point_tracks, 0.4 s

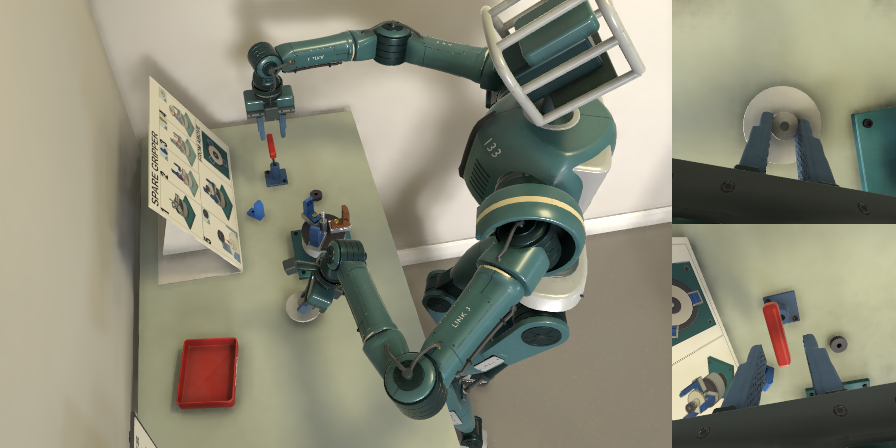R -153 -220 1464, 0 63 77, 98 -16 13, 38. L -67 168 1307, -41 52 75, 18 -76 62, 23. Base. Camera 2006, -1 -64 -77
0: (267.3, 92.2, 1.371)
1: (259.8, 133.6, 1.460)
2: (283.5, 130.3, 1.468)
10: (326.1, 275.7, 1.217)
11: (306.1, 292.7, 1.320)
12: (301.9, 309.4, 1.294)
base: (0.000, 0.000, 0.000)

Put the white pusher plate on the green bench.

0: (267.3, 92.2, 1.371)
1: (259.8, 133.6, 1.460)
2: (283.6, 130.4, 1.468)
10: (326.2, 279.6, 1.228)
11: (305.9, 298.0, 1.328)
12: (302.7, 310.9, 1.308)
